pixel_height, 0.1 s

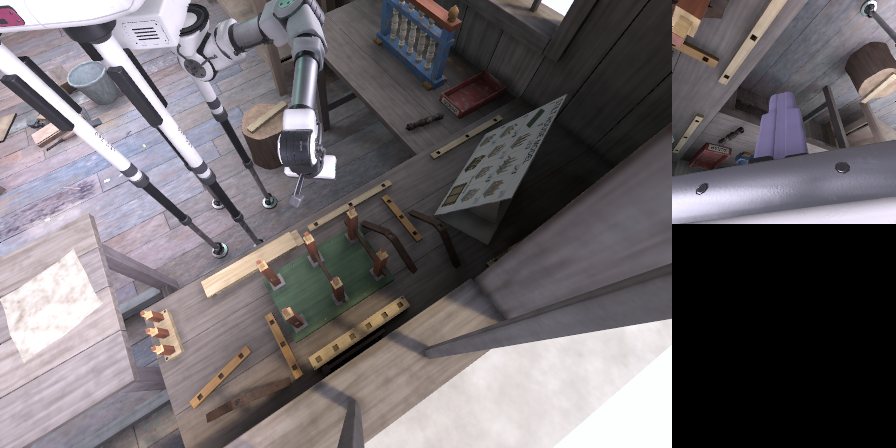R -85 657 451, 6 93 35, -99 1 12, 0. Base. Camera 956, -6 90 43, 100 6 0

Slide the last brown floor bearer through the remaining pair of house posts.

R318176299500500500500 B557500444
